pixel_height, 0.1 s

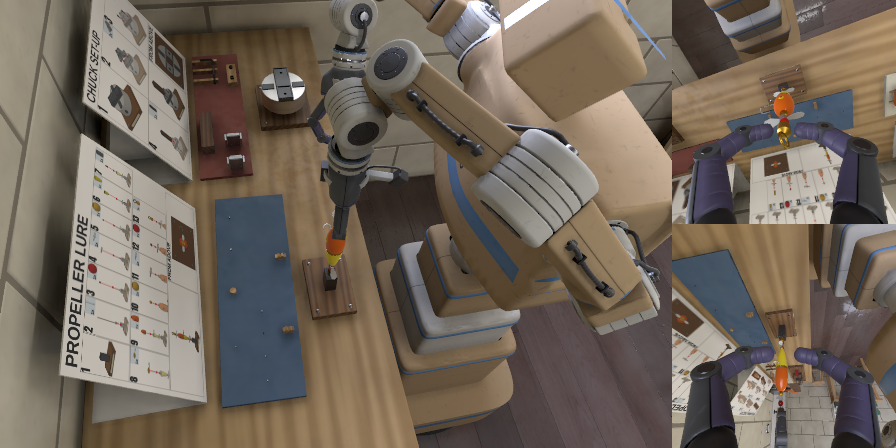R 66 727 643, -1 87 -50, 100 -1 -4, 20, tips 0 -18 130, 0 19 131. L 58 685 452, 0 100 0, -8 0 -100, 21, tips 0 19 130, 0 -19 131. Base. Camera 944, 6 84 54, 100 -8 0

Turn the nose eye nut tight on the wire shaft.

R340146216t500500500i500500500 L338218259500500500490t500495500i500505500 B500500500
